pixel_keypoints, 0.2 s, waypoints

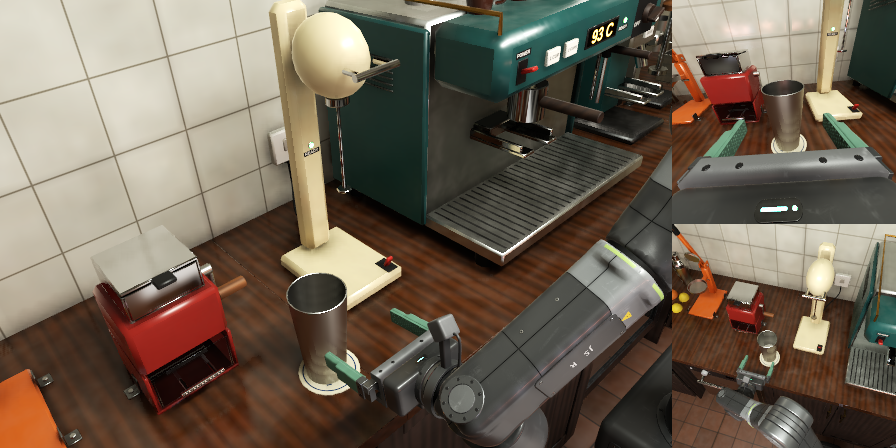R 43 159 754, -61 -25 75, 77 -41 49, 110. Camera 718, -8 -82 -57

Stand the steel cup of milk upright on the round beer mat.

done
